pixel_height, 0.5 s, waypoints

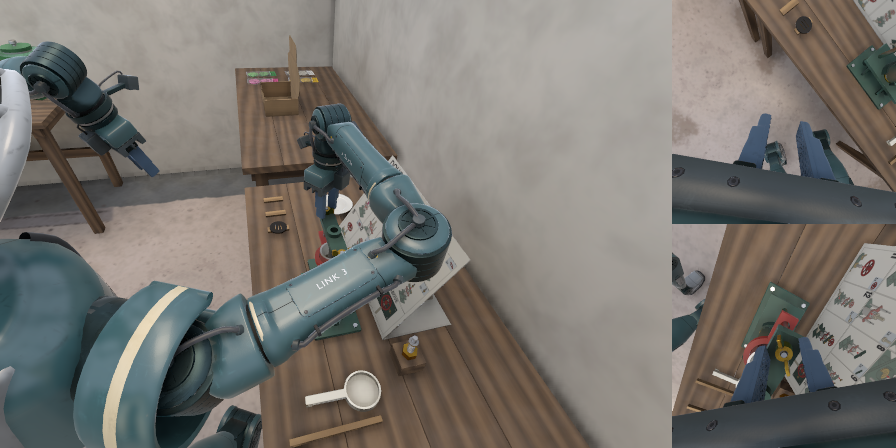R 4 476 582, -1 100 0, 58 1 82, 34. L -363 371 564, 20 94 27, 79 0 -61, 30. Base. Camera 749, 4 67 74, 100 -5 0

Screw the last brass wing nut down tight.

R326207273500500500466 L145165377500500500500 B500500500
